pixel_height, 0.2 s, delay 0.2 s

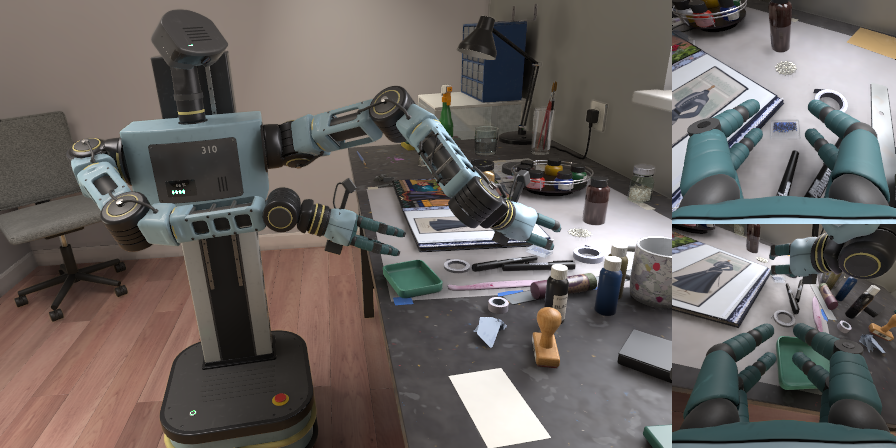R 84 393 865, 93 36 1, 12 -29 -95, 19, tips 19 -18 131, 19 17 131, -19 17 131, -19 -17 131. L 372 407 897, 70 51 50, 58 0 -81, 49, tips 19 33 131, 19 -33 131, -19 -33 131, -19 33 131. Camera 457, -2 38 93, 100 7 0

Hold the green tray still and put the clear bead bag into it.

R392242060500499500501t500500499i500500500m500500500r500500500 L536232047500498500499t500500500i500500500m500500500r500500500
